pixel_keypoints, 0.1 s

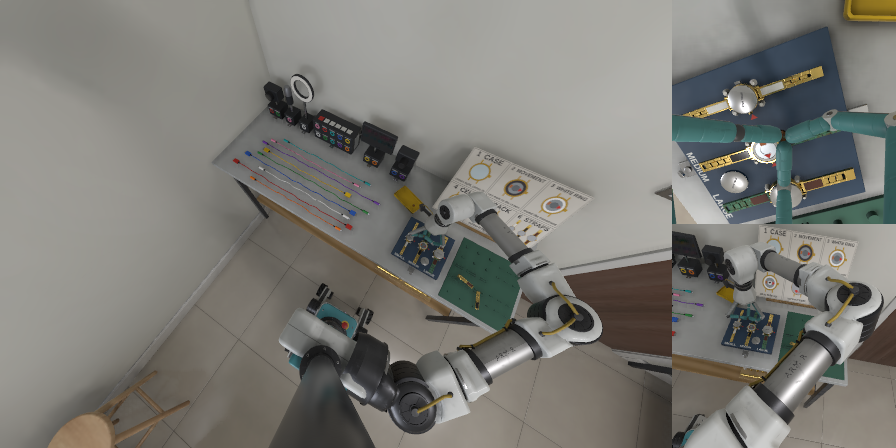R 372 59 970, 0 36 93, 99 -14 5, 5, tips 0 -9 166, 7 4 166, -7 4 166. Base. Camera 951, -1 -36 -93

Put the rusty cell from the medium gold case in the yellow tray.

R591483525579500522582498522t500510494i490493494m511493494 B500500500
